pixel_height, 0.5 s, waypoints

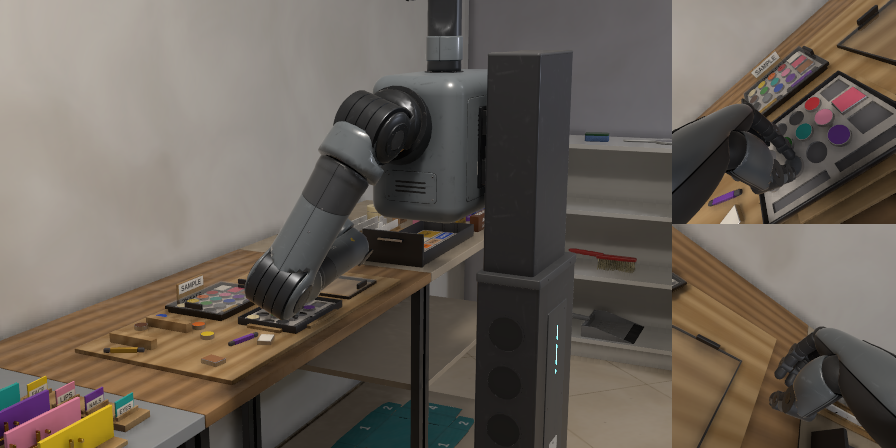R -11 479 2190, 0 100 1, -81 -1 59, 16, tips 17 30 124, 25 63 124, 6 63 124, -13 40 67. L -104 573 1798, 0 100 1, 88 1 -47, 0, tips 15 -34 124, 24 -56 125, 6 -45 63, -14 -42 56. Base. Camera 611, 0 21 98, 100 1 0

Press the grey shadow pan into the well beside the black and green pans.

R333224131500502500500t500500500i500499500m500500501 L288305046499499500507t502504500i500494500m500501512r500502510 B500500501
